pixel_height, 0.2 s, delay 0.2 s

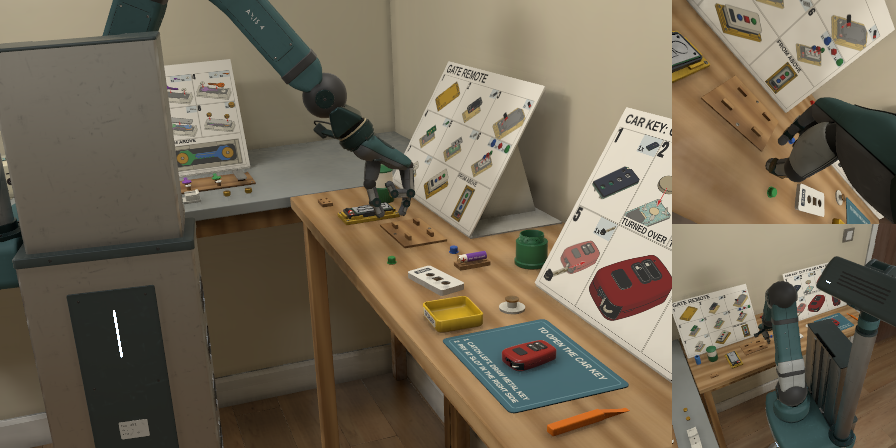R 70 439 1352, -1 99 -17, 97 5 24, 14, tips 15 26 124, 15 67 126, 7 44 74. Base. Camera 514, -2 32 95, 100 7 0

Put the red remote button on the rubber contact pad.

R395208074504506498501t500500500i500500500m500500499
